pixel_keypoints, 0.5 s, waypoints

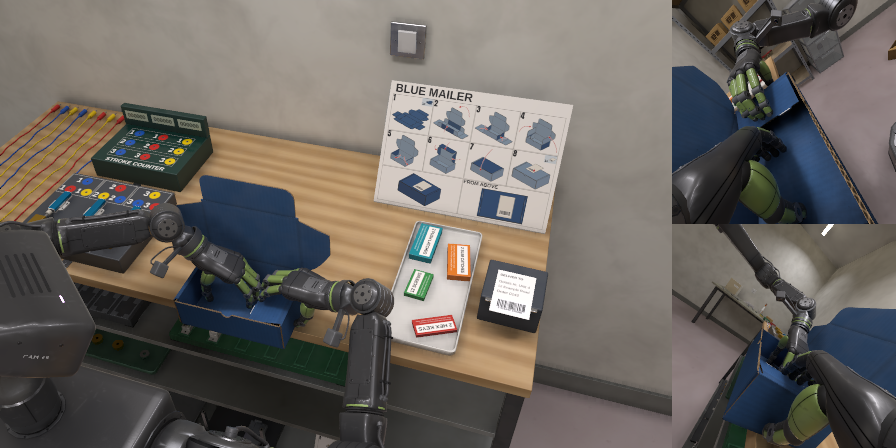R -110 173 1264, -45 47 75, -77 -63 -7, 73, tips 15 5 125, 21 93 126, 4 92 125, -12 90 121, -27 91 108. L -225 160 1329, 4 74 67, -98 -9 16, 74, tips 15 -1 124, 21 -90 125, 4 -90 125, -12 -91 121, -28 -93 108. Base. Camera 1868, -3 -74 -67

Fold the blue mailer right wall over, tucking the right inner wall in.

R468589504460645501432614504t500506500i500494500m500495500r500496500l500496501 L384559507375614506413620506t500497501i500500500m500500501l500500500 B500500500
